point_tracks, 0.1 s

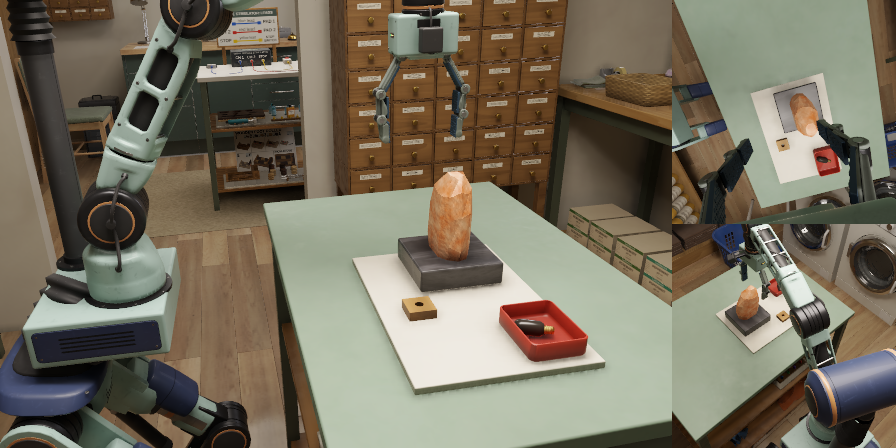R 138 -151 961, 4 92 38, 98 -10 15, 108. Base. Camera 499, -3 -92 -38
0: (421.1, 54.2, 0.915)
1: (381.5, 133.5, 0.952)
2: (457.2, 127.3, 0.971)
base: (0.000, 0.000, 0.000)

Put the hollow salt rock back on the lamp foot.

0: (421.3, 54.5, 0.915)
1: (380.2, 133.5, 0.951)
2: (457.6, 127.8, 0.971)
